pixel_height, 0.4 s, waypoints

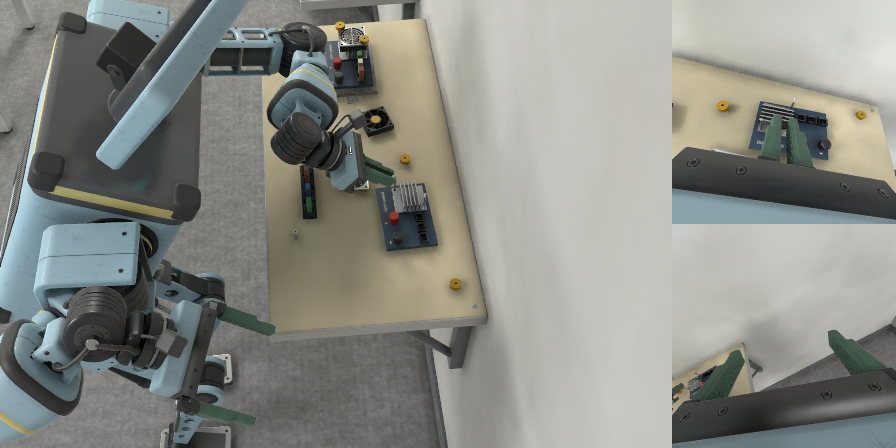R -129 930 421, 86 51 -9, -18 13 -98, 110. L 65 1170 927, 78 62 7, 9 0 -100, 9. Base. Camera 1272, -2 82 57, 100 3 0

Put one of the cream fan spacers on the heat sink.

R254372342 L391167097500500500491 B500500500
